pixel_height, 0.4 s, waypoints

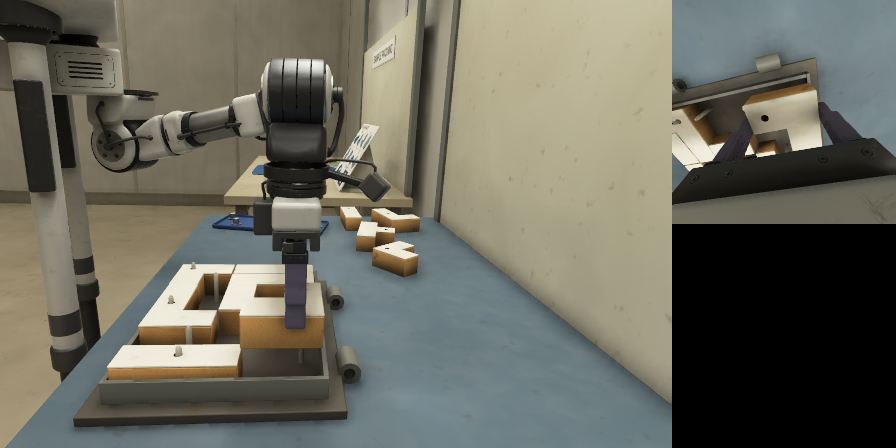R -39 206 461, 0 100 0, 9 0 -100, 88. Base. Camera 316, 1 25 97, 100 -3 0

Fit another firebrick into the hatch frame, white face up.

R294303101500501500490 B500500500
